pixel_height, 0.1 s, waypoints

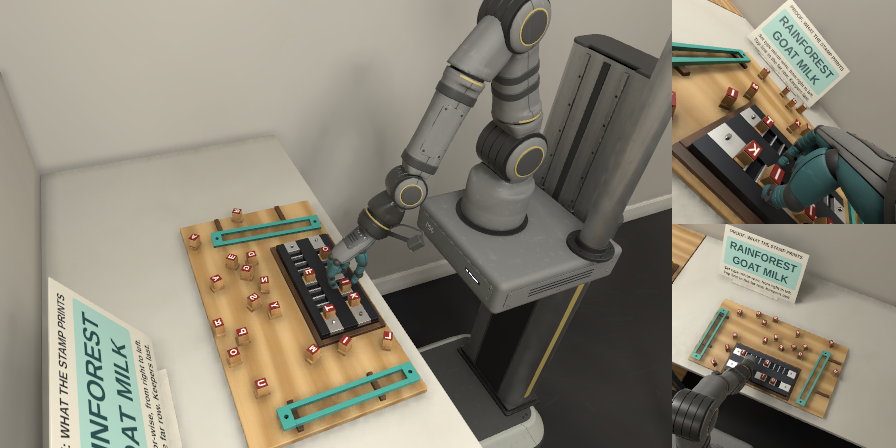R 48 702 688, -3 100 0, -92 -2 -38, 16, tips 13 19 104, 13 59 105, 5 36 61. Base. Camera 754, 3 63 77, 100 -5 0

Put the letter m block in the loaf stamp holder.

R344275066500500500501t500500500i499500500m500500500 B501500500
